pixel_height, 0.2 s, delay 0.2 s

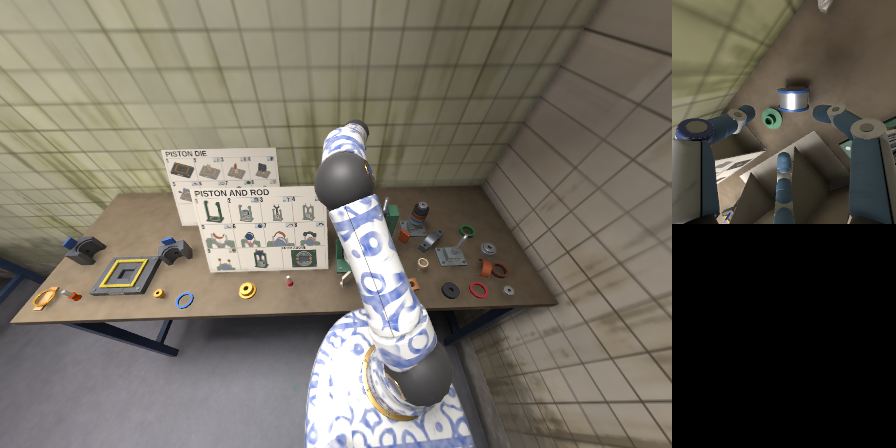R 10 559 672, -18 93 32, 26 36 -90, 74, tips 0 -45 146, 39 22 147, -39 22 147. Base. Camera 752, 0 77 63, 100 0 0

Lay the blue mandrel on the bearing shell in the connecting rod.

R335188136506451497501t500499500i500500500m500500500 B500500500
